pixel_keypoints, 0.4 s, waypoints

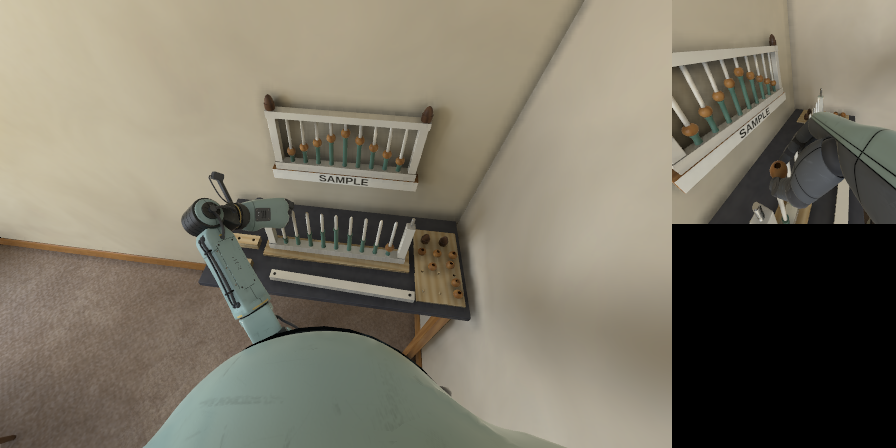R -172 -50 841, -1 -6 100, 100 -2 1, 12, tips 20 34 148, 20 78 150, 8 53 81, -13 50 72. Base. Head -9 53. Camera 1687, 0 -61 -79

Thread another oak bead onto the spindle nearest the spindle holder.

R431473507436473506443473506t500503500i501497500m500500500r500499501 B500500500 E500500
